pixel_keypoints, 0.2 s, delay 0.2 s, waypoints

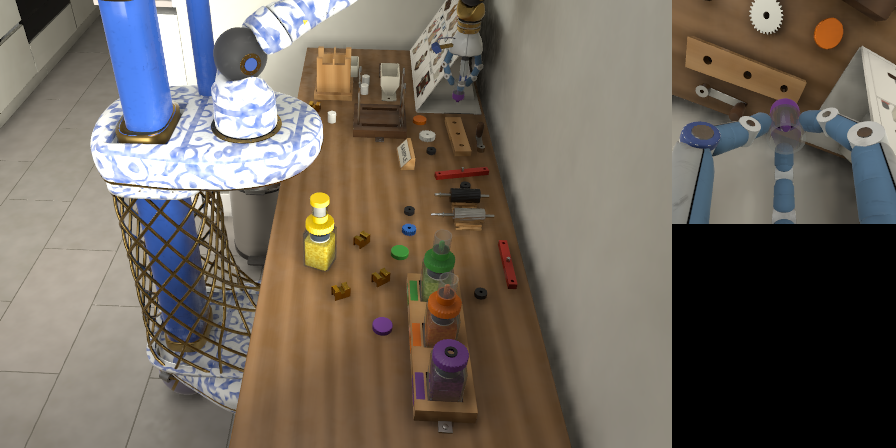R 339 -384 1745, -1 77 64, 14 -63 77, 27, tips 0 -21 146, 21 12 146, -18 10 146. Base. Camera 943, 1 -77 -63

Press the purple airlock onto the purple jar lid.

R629223498623290502623282495t500511496i485492493m514492493 B500500500
